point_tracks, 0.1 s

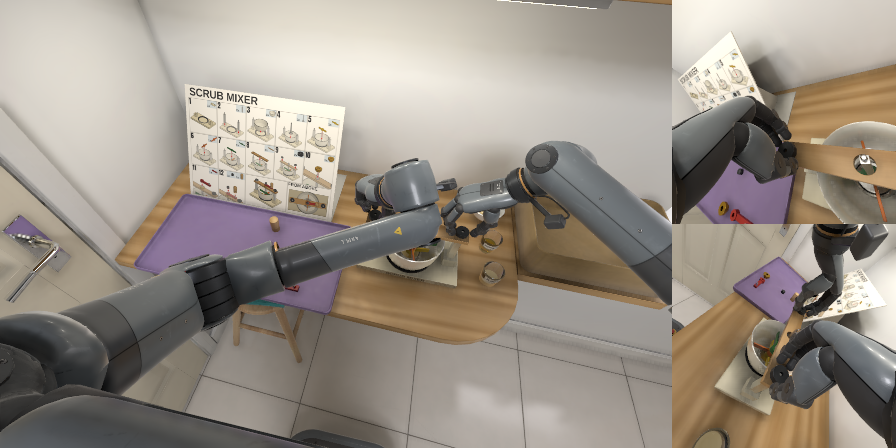R 274 12 703, 1 60 80, -96 -22 18, 29, tips 17 24 123, 26 70 125, 6 69 124, -13 41 66. L 91 -26 732, 0 61 79, 41 72 -56, 27, tips 17 -26 123, 26 -69 124, 6 -69 124, -13 -40 66. Base. Head 11 53. Camera 714, 0 -61 -80
0: (482.8, 190.4, 0.607)
1: (474.9, 231.1, 0.699)
2: (451.5, 226.0, 0.707)
3: (0.017, 0.024, 0.123)
4: (0.026, 0.070, 0.125)
5: (0.006, 0.069, 0.124)
6: (-0.013, 0.041, 0.066)
10: (381.6, 172.1, 0.637)
11: (380.8, 219.0, 0.719)
12: (370.8, 204.2, 0.745)
13: (0.017, -0.026, 0.123)
14: (0.026, -0.069, 0.124)
15: (0.006, -0.069, 0.124)
16: (-0.013, -0.040, 0.066)
base: (0.000, 0.000, 0.000)
head: (0.200, 0.920)

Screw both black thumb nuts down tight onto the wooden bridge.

0: (482.7, 190.4, 0.607)
1: (472.7, 230.7, 0.699)
2: (453.4, 226.5, 0.707)
3: (0.017, 0.028, 0.123)
4: (0.025, 0.064, 0.125)
5: (0.006, 0.064, 0.124)
6: (-0.013, 0.041, 0.067)
10: (381.8, 172.2, 0.637)
11: (378.5, 215.6, 0.725)
12: (373.1, 207.6, 0.739)
13: (0.018, -0.042, 0.119)
14: (0.025, -0.060, 0.123)
15: (0.006, -0.061, 0.122)
16: (-0.013, -0.040, 0.064)
head: (0.197, 0.919)
